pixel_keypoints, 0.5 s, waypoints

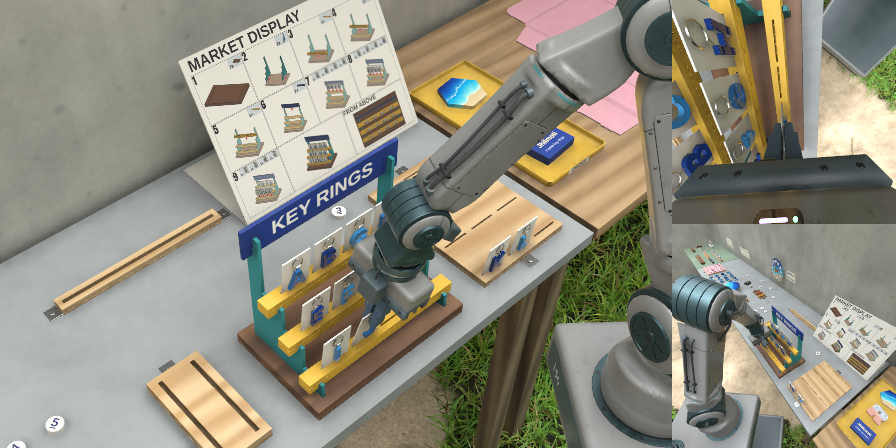R 54 128 1250, -20 63 75, 65 66 -38, 3. Base. Camera 1895, 0 -70 -71

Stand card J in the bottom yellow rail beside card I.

R545544509528621506537635506 B500500500
